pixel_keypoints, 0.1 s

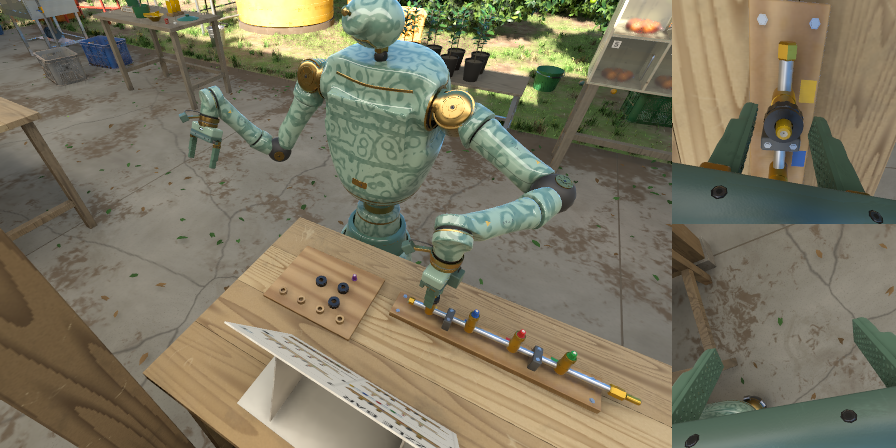R -475 -228 1224, -29 91 30, -80 -40 45, 110. L 237 173 837, 0 74 67, 64 -52 57, 44. Base. Camera 791, 0 -74 -67

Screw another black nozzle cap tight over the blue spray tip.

R372352500 L607548486602586489591612486 B500500500
